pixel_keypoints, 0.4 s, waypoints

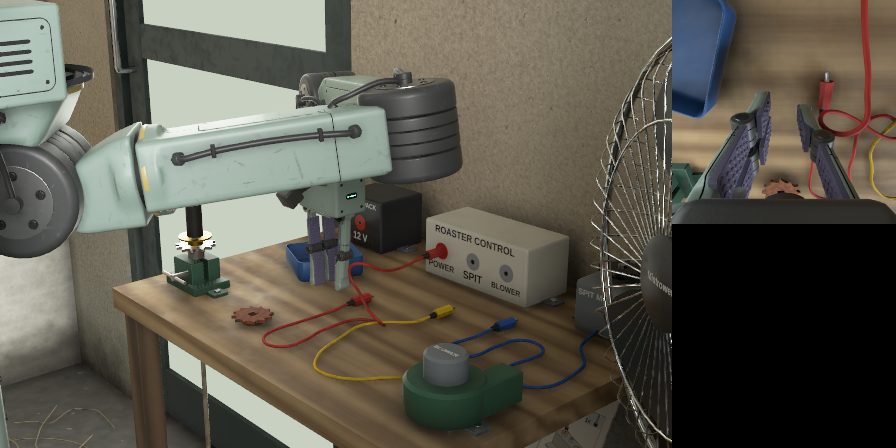R -4 68 1370, 2 95 31, 63 23 -74, 25. Base. Camera 520, -2 -95 -30

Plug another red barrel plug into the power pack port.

R514462478504581479526595478 B500500500
